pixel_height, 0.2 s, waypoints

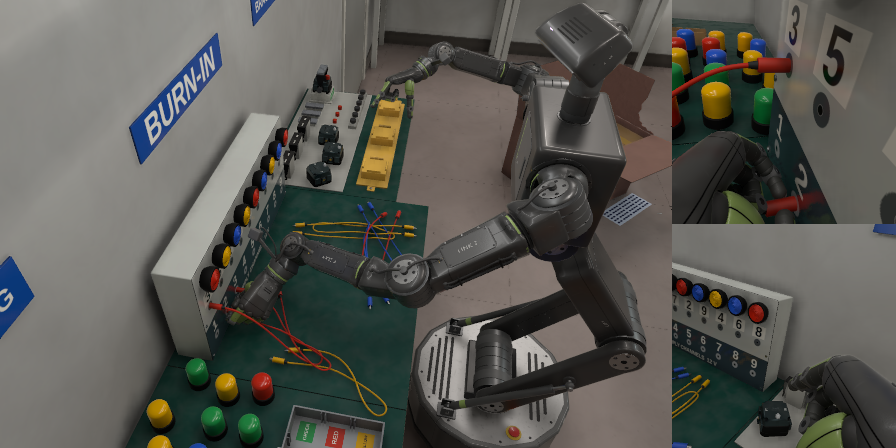R 171 796 1389, -25 83 -50, -95 -30 -2, 72, tips 15 -12 123, 16 105 124, 6 44 75, -10 40 66, -21 39 60. L -243 989 779, -68 73 10, 16 2 99, 2, tips 17 -35 105, 19 -60 107, 6 -44 70, -10 -41 61, -22 -40 55. Base. Camera 1030, 0 67 74, 100 -1 0

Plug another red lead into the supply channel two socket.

R391108234500500500499t500500500i500500500m500500500r500500500l500500500 L234310046500500500509t500507502i498494500m501501505r500501507l500500502
